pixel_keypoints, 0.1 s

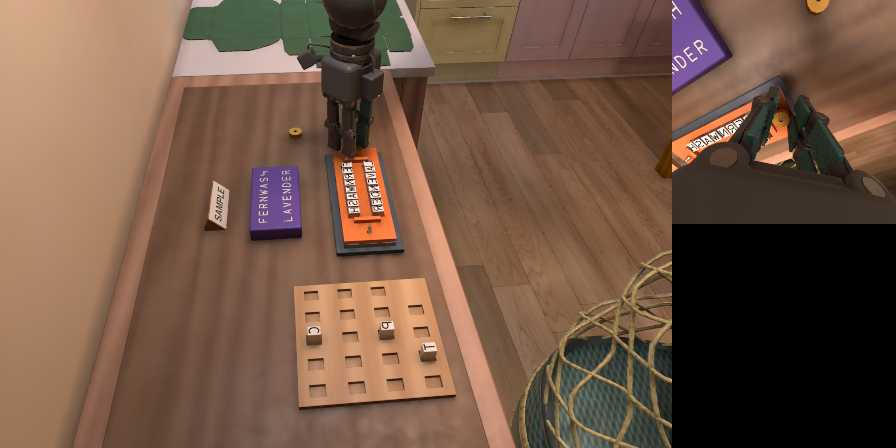R 20 -141 855, -2 72 70, 63 -54 56, 22. Camera 555, 1 -71 -70

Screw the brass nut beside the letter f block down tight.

R515267500507371509517365492
